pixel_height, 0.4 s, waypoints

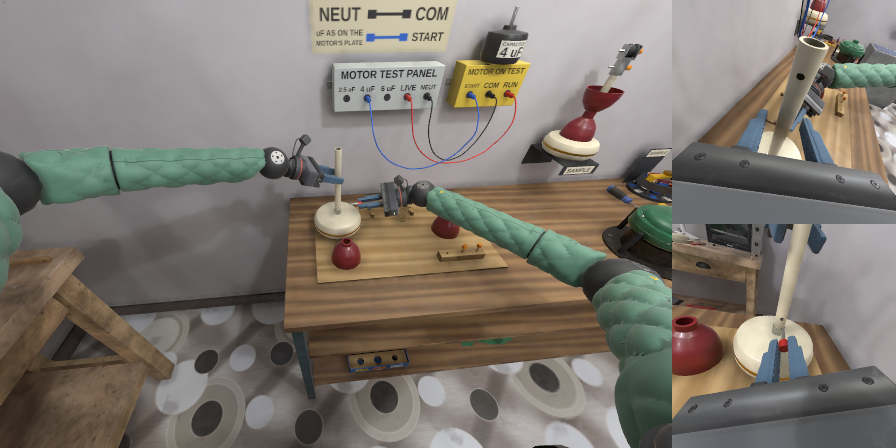R 90 550 717, -97 23 6, -5 -42 90, 13. L 1 436 711, 85 40 34, 37 0 -93, 46. Base. Head -6 41. Camera 667, 0 67 74, 100 0 0

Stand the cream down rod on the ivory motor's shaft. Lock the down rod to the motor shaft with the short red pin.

R361202118500500500487 L327175240500501499500 B500500500 E500500
